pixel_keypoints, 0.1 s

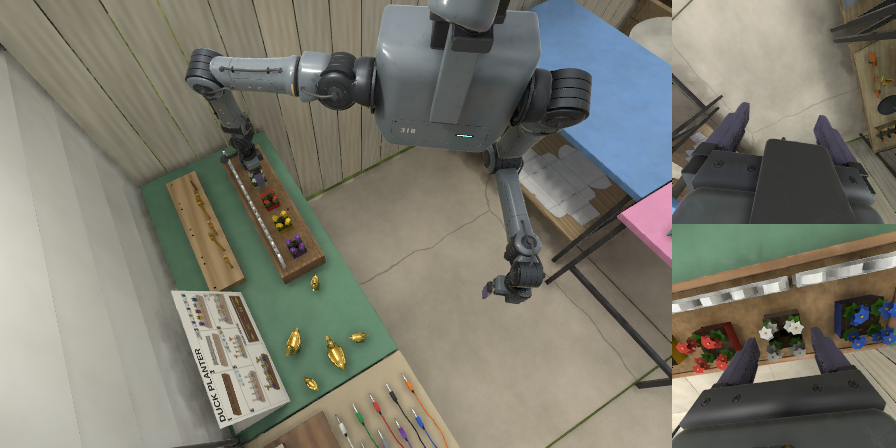R -314 -197 1486, 6 47 88, -48 -76 44, 72. L 535 234 1219, 6 46 88, -98 -13 13, 94. Base. Camera 2117, -6 -46 -89

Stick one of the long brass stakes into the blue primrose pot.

R410389483424431484414406485 L676589500 B500500500
